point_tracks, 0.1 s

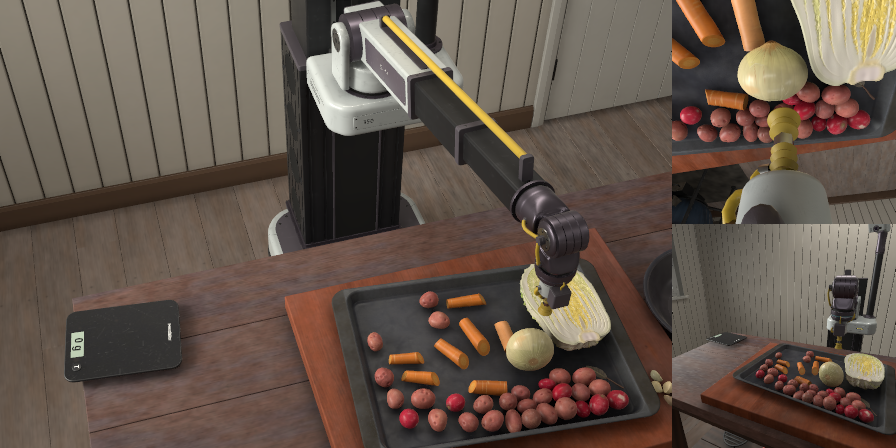R 367 153 1675, 0 70 71, 96 -20 19, 40. Camera 1482, 0 -70 -71
0: (555.2, 264.0, 1.589)
1: (528.4, 313.7, 1.669)
2: (559.8, 306.3, 1.681)

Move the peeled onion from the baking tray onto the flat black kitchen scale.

0: (552.3, 267.4, 1.594)
1: (525.7, 316.8, 1.673)
2: (557.1, 309.3, 1.685)
